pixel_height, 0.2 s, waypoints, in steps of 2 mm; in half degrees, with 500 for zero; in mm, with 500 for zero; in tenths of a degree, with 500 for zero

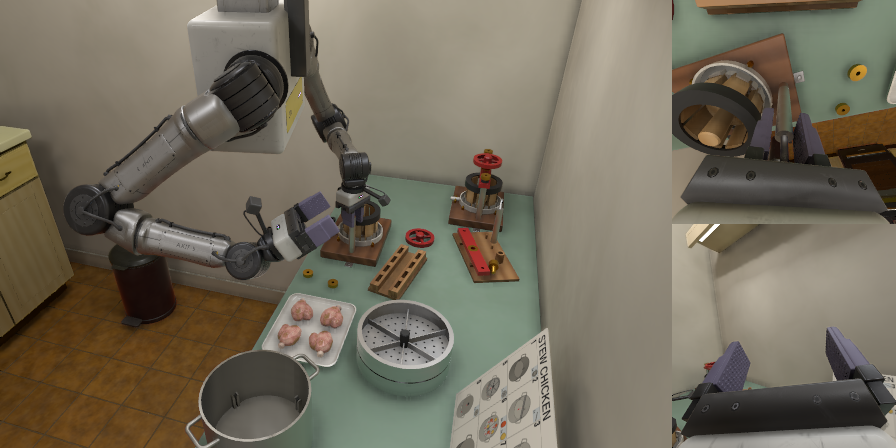R -21 500 812, 85 -49 19, 17 -9 -98, 94. L 49 791 1254, 0 100 0, -67 0 -74, 27. Base. Camera 1757, 0 54 84, 100 0 0

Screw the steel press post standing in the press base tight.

R323213628 L351218483501447499500 B500500500
